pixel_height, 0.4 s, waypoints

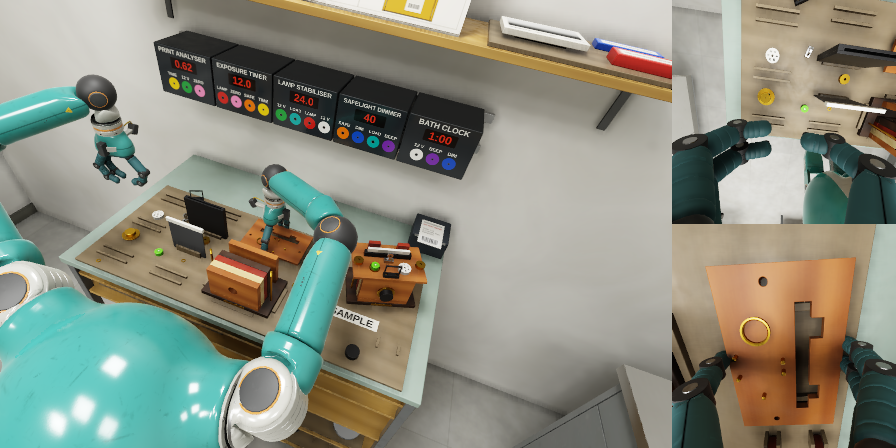R -89 796 762, 0 100 0, 33 0 94, 119, tips 0 -68 147, 12 69 147, -12 69 147. L -460 597 723, 0 100 0, 97 0 -26, 28, tips 0 25 130, 12 -20 131, -12 -20 131. Base. Camera 823, 9 68 73, 99 -13 0

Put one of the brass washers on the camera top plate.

R273226076499499501485t500530503i500475504m500475504 L114198189500500500488t500490496i500507498m500507497 B500500500
